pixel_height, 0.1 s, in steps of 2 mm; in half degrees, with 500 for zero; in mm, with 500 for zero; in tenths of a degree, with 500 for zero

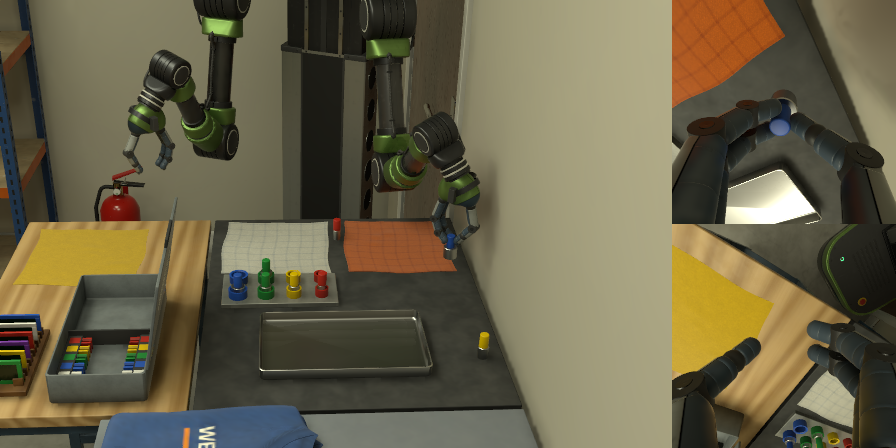R -426 880 1967, 0 100 0, 78 0 62, 40, tips 0 -29 145, 12 28 146, -12 28 146. L 273 924 1714, -4 100 3, 85 5 -53, 7, tips 0 13 145, 12 -11 146, -12 -13 146. Base. Camera 1868, 1 46 89, 100 -2 0

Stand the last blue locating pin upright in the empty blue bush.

R149164494500500500499t500500500i500500500m500500500 L424228481500506500493t500488495i500510496m500512495 B500500500
